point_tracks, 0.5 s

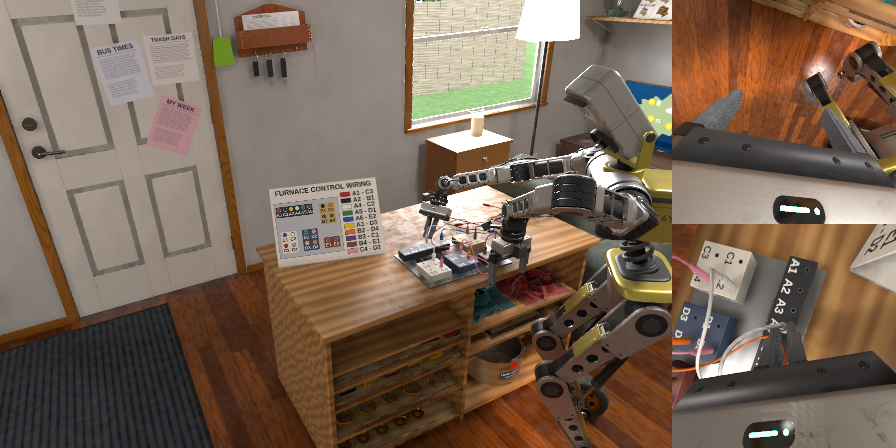R 354 44 1906, -31 95 -4, -80 -24 54, 10. L 509 148 1468, 5 89 45, 88 -25 40, 110. Base. Camera 990, -5 -89 -45
0: (436.2, 204.8, 1.910)
1: (430.5, 235.4, 1.898)
2: (423.4, 233.4, 1.914)
10: (511.0, 237.5, 1.414)
11: (522.4, 266.9, 1.494)
12: (489.7, 279.4, 1.442)
base: (0.000, 0.000, 0.000)

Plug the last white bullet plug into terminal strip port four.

0: (435.9, 210.1, 1.921)
1: (429.0, 240.2, 1.911)
2: (424.4, 238.9, 1.922)
